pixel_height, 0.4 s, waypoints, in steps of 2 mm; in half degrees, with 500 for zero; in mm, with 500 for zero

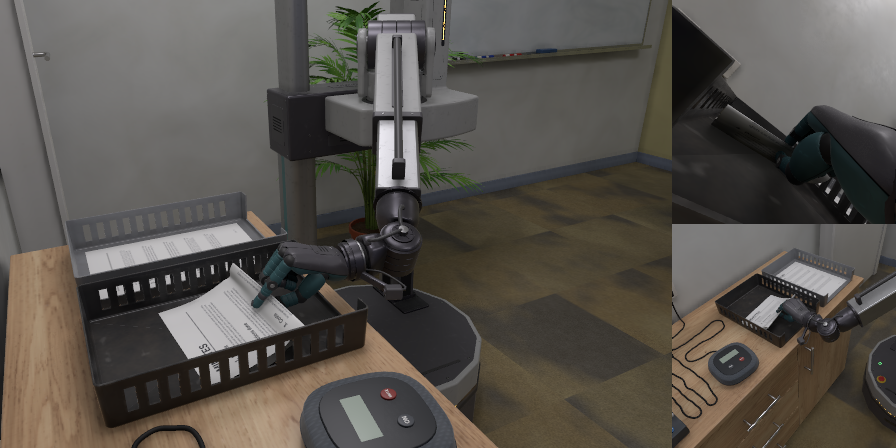R -110 424 708, -72 64 -28, -59 -77 -23, 0, tips 15 45 118, 16 59 122, 7 32 70, -8 28 64, -17 31 56. Camera 1216, 0 39 92, 100 1 0

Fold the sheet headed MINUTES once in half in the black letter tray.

R265300399500500500519t499470504i498521502m500503511r499502511l500501509
